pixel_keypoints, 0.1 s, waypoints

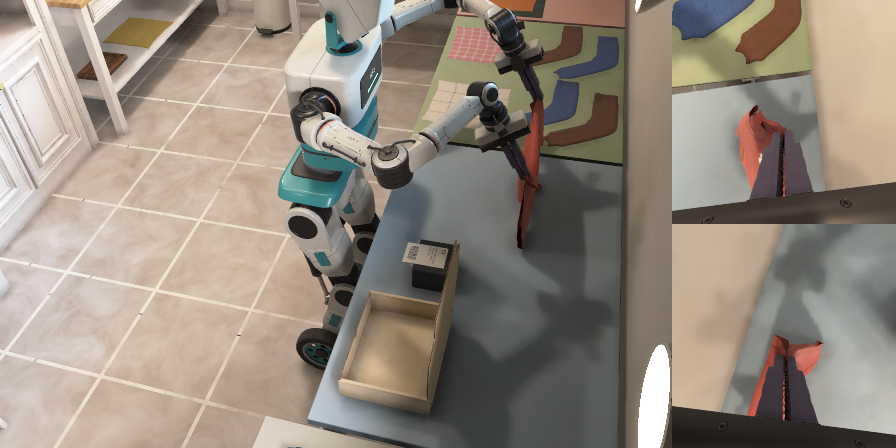R 491 -133 1777, 52 70 48, -85 35 40, 4. L 598 -379 2019, 52 70 48, 80 -21 -56, 4. Base. Camera 1452, -7 -72 -69

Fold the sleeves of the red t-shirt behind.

R651382518673431519662437520 L669271516688318517677323519 B500500500
